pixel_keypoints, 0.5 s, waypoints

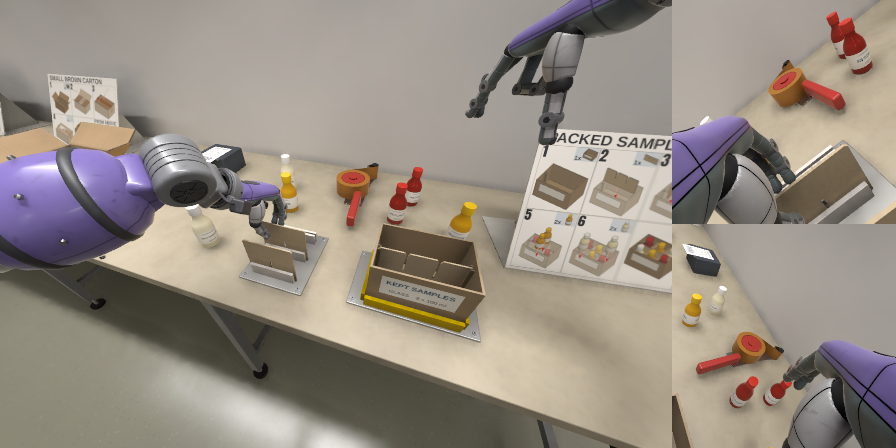R 239 -145 312, 0 75 66, -29 -63 72, 96, tips 15 -12 123, 23 106 124, 6 106 125, -10 40 66. L -139 6 486, 3 71 71, -38 66 -64, 27, tips 15 -26 124, 24 -68 125, 6 -68 125, -10 -41 66. Base. Head -7 41. Camera 417, 0 -75 -66

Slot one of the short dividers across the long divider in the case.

R727163500t500500500i499500500m499500500r500499501 L420433500433507518438498482t502483499i497514500m498514501r500500500 B500500500
